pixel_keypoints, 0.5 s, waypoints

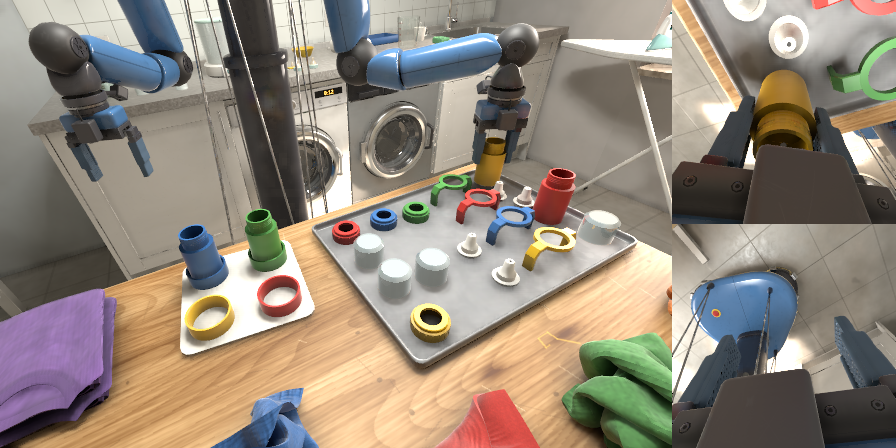R -438 -107 675, 7 81 59, -100 10 -1, 94. L 354 -153 754, 7 81 59, -100 2 9, 55. Base. Camera 423, -7 -81 -58

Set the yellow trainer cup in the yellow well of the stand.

R256332500 L653278406625370415657368415 B500500500
